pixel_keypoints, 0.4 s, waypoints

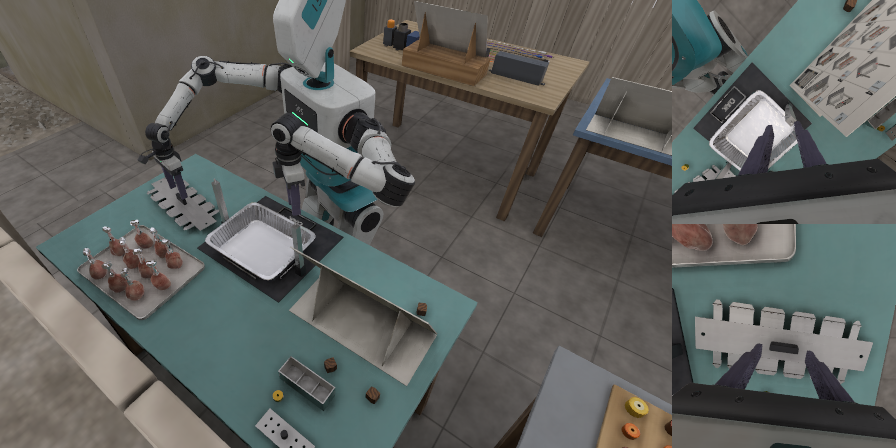R -622 -133 1586, 0 71 70, -70 -50 51, 80. L -122 -54 1184, 1 71 70, 30 67 -68, 38. Base. Camera 1091, -1 -71 -70

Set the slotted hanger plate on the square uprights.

R337425521352470520339453520 L454423500 B500500500
